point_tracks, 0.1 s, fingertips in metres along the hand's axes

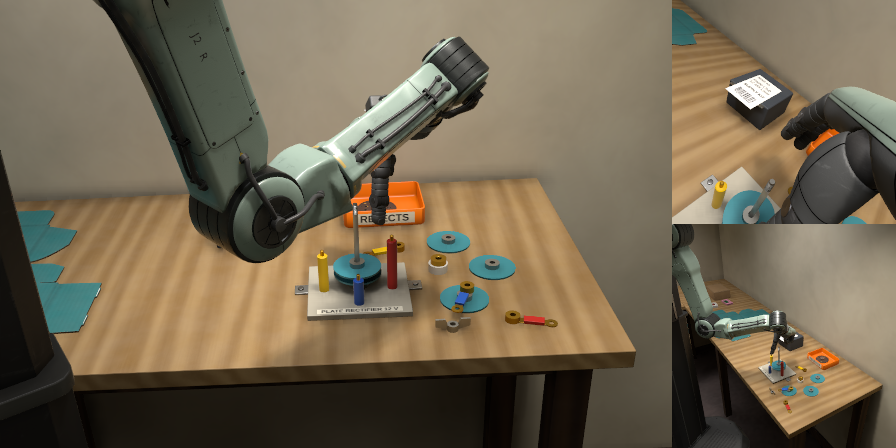R 35 -45 1172, -21 89 40, -40 -45 80, 112, tips 20 -10 148, 30 121 150, 8 121 150, -14 48 79. Base. Camera 1528, -5 -88 -47
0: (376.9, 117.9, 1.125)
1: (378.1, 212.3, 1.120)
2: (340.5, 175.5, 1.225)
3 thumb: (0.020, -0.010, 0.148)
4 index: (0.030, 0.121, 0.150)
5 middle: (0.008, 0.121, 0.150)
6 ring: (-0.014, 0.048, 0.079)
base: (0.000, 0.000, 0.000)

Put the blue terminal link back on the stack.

0: (385.2, 117.2, 1.120)
1: (385.5, 209.2, 1.124)
2: (350.9, 177.6, 1.213)
3 thumb: (0.020, 0.001, 0.149)
4 index: (0.031, 0.111, 0.150)
5 middle: (0.008, 0.111, 0.150)
